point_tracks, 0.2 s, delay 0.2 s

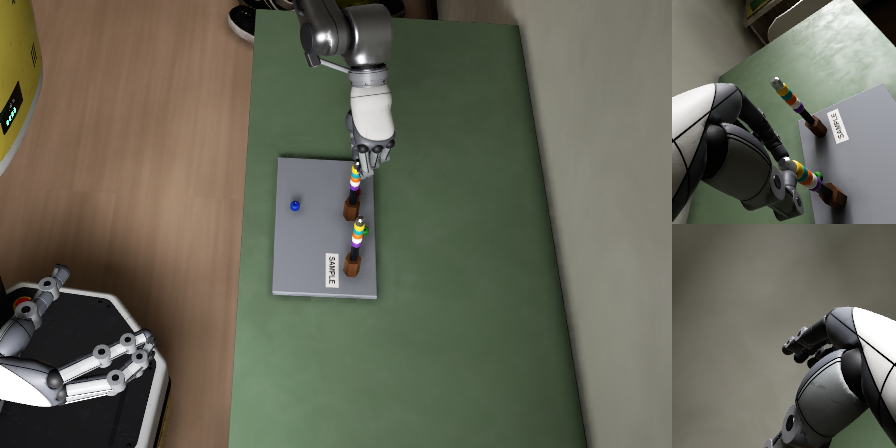R -241 85 1015, 64 -63 44, 77 57 -29, 104, tips 9 -10 133, 25 112 135, 7 113 135, -11 113 131. L 41 -99 1687, -8 59 80, -24 -79 56, 3, tips 18 -38 122, 18 -65 124, 7 -48 68, -11 -47 60. Base. Camera 1444, 9 -59 -80
0: (4.7, 389.7, 0.962)
1: (55.5, 270.7, 1.033)
2: (140.6, 343.3, 0.997)
3: (0.009, -0.010, 0.133)
4: (0.025, 0.112, 0.135)
5: (0.007, 0.113, 0.135)
6: (-0.011, 0.113, 0.131)
10: (366.5, 115.9, 1.590)
11: (357.3, 158.9, 1.693)
12: (360.7, 169.2, 1.680)
13: (0.018, -0.038, 0.122)
14: (0.018, -0.065, 0.124)
15: (0.007, -0.048, 0.068)
16: (-0.011, -0.047, 0.060)
base: (0.000, 0.000, 0.000)

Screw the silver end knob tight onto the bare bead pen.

0: (5.2, 389.8, 0.963)
1: (55.8, 270.7, 1.033)
2: (141.0, 343.3, 0.997)
10: (366.8, 116.0, 1.590)
11: (356.8, 156.7, 1.696)
12: (361.8, 171.5, 1.678)
13: (0.017, -0.031, 0.122)
14: (0.017, -0.071, 0.123)
15: (0.007, -0.047, 0.075)
16: (-0.011, -0.044, 0.067)
